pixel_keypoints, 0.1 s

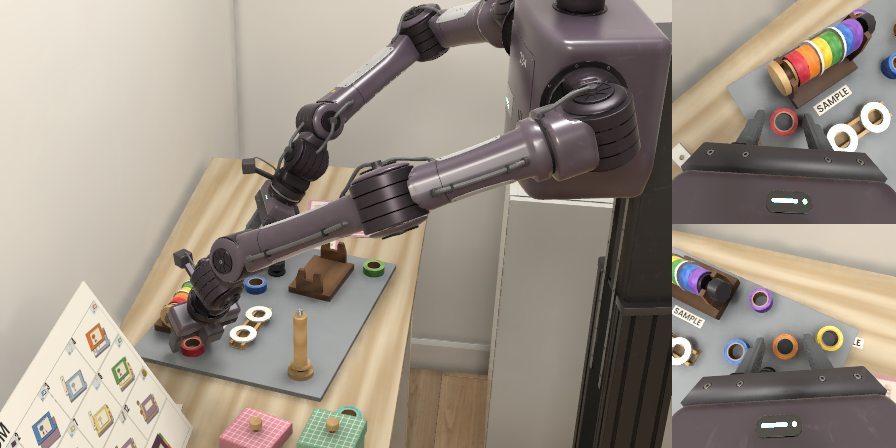R -167 42 2135, -54 77 33, -20 -50 85, 55. L -246 196 1911, -29 49 82, 84 -27 47, 55. Base. Camera 1171, 1 -86 -50

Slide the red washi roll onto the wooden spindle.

R445458500415547500410516500 L370629501376664501336684501 B500500500
